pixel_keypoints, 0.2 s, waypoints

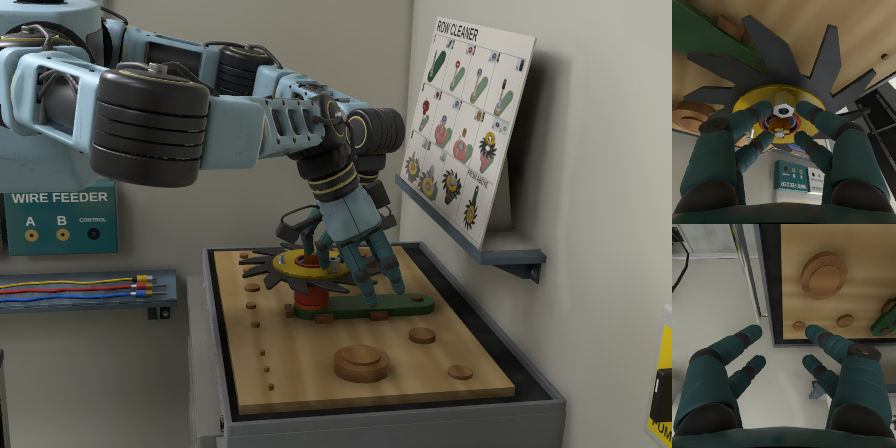R 54 73 1060, 38 85 36, -19 -30 93, 42, tips 19 -29 131, 19 29 131, -19 28 131, -19 -29 131. L -15 43 1299, -31 79 52, -68 20 -71, 22, tips 19 19 131, 19 -19 131, -19 -19 131, -19 19 131. Base. Camera 563, 4 -95 -30

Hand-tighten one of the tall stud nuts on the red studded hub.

R506463500546596502535572498t500501500i500500500m500500500r500500500 L519442513485549489490534500t500500500i500500500m500500501r500499499
